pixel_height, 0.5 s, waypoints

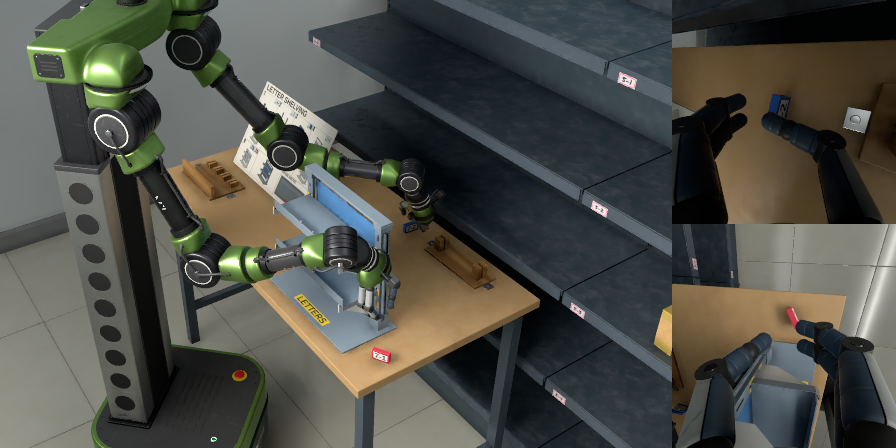R 106 1252 1464, 22 98 -4, -73 14 -67, 26, tips 0 -22 145, 12 21 147, -12 21 147. L 234 1378 1998, -2 80 60, 55 51 -66, 18, tips 0 -13 132, 12 -47 147, -12 -48 146. Base. Camera 1421, 0 57 82, 100 0 0

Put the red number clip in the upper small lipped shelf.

R382308168500500500499t500500500i500500500m500500500 L414231008499500500501t500500501i500500500m500500500 B500500500
